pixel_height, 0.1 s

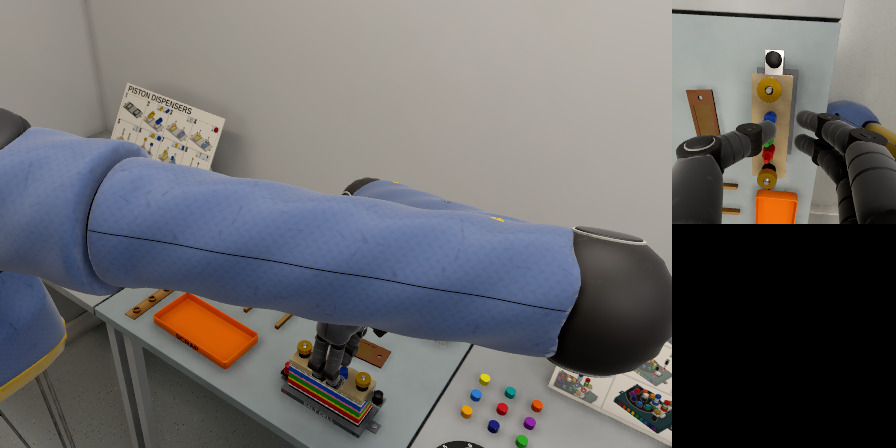R 65 802 710, 2 100 3, -55 4 -84, 21, tips 0 -20 174, 15 23 178, -15 24 178. Base. Camera 948, 4 56 83, 100 -7 0

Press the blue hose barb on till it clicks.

R337371132496500503511t500489507i500500500m500500500 B500500500
